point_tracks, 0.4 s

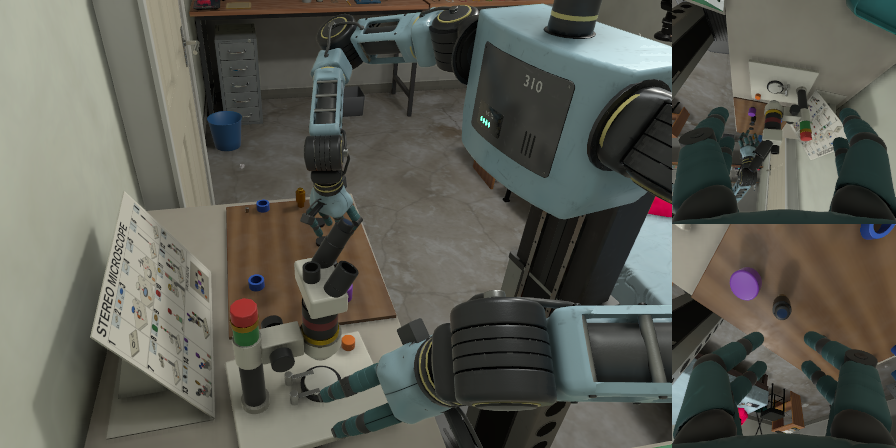R -3 15 1101, 9 67 74, -84 -35 42, 41, tips 19 -29 131, 19 29 131, -19 28 131, -19 -28 131. L 58 177 546, -26 39 88, -89 26 -38, 112, tips 19 66 131, 19 -66 131, -19 -66 131, -19 66 131. Base. Camera 811, 1 -81 -59
0: (328.4, 190.6, 1.012)
1: (345.6, 234.9, 1.088)
2: (322.3, 224.9, 1.114)
3: (0.019, -0.029, 0.131)
4: (0.019, 0.029, 0.131)
5: (-0.019, 0.028, 0.131)
6: (-0.019, -0.028, 0.131)
10: (436.6, 371.9, 0.440)
11: (334.4, 410.8, 0.521)
12: (437.3, 363.7, 0.571)
13: (0.019, 0.066, 0.131)
14: (0.019, -0.066, 0.131)
15: (-0.019, -0.066, 0.131)
16: (-0.019, 0.066, 0.131)
base: (0.000, 0.000, 0.000)

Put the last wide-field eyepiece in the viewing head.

0: (328.0, 209.5, 1.042)
1: (346.3, 249.6, 1.121)
2: (322.6, 241.0, 1.145)
4: (0.019, 0.028, 0.131)
5: (-0.019, 0.027, 0.131)
10: (436.7, 372.3, 0.440)
11: (334.5, 411.1, 0.521)
12: (437.4, 364.0, 0.571)
